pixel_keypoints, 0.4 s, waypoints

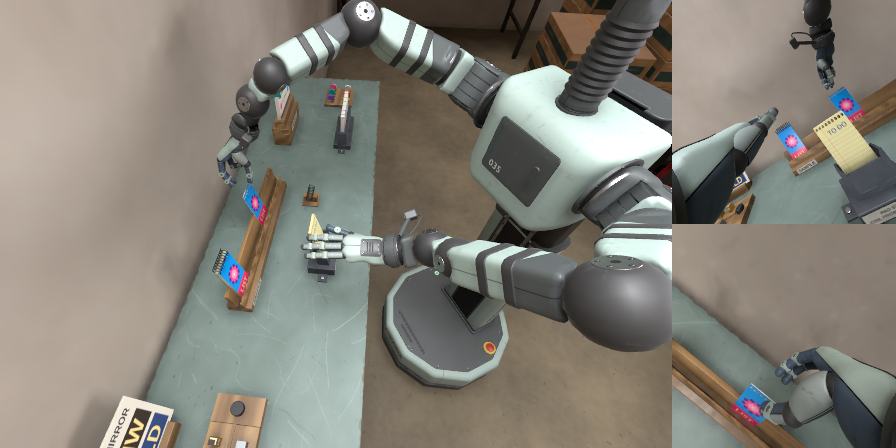R -237 -109 810, 20 79 58, -96 6 26, 34, tips 13 16 104, 20 63 105, 5 62 105, -8 34 55. L 7 62 705, -49 30 82, 87 23 43, 25, tips 47 -87 62, 22 -120 81, 3 -129 86, -15 -122 82. Base. Camera 758, 0 -60 -80

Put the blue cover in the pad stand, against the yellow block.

R387371514413437515398440511t500505500i500495500m500495500r500500500 L534520500t500500500i500500500m500501501r500500499 B500500500
